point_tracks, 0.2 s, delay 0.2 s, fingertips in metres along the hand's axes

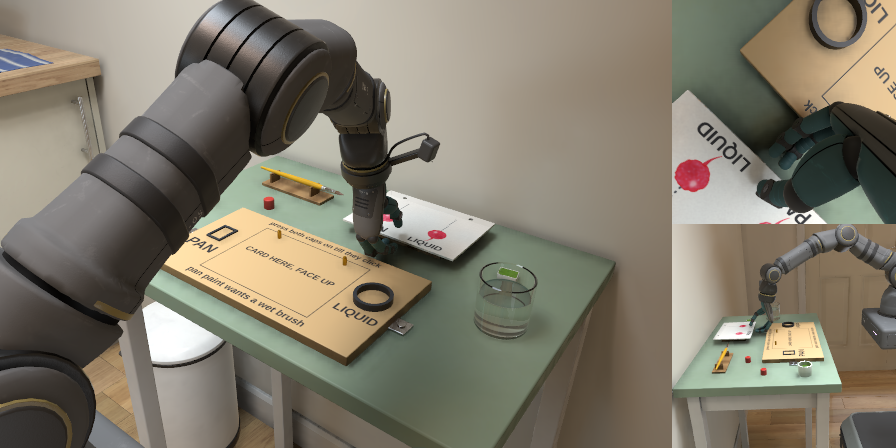R 81 14 853, 46 29 84, -41 91 -9, 20, tips 12 23 104, 20 56 106, 5 55 105. Base. Camera 1248, 1 -88 -47
0: (355.9, 206.1, 0.752)
1: (397.2, 219.7, 0.855)
2: (386.0, 245.2, 0.851)
3 thumb: (0.012, 0.023, 0.104)
4 index: (0.020, 0.056, 0.106)
5 middle: (0.005, 0.055, 0.105)
base: (0.000, 0.000, 0.000)

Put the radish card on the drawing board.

0: (365.7, 204.8, 0.771)
1: (405.5, 217.3, 0.873)
2: (394.4, 242.9, 0.870)
3 thumb: (0.012, 0.023, 0.105)
5 middle: (0.005, 0.056, 0.105)
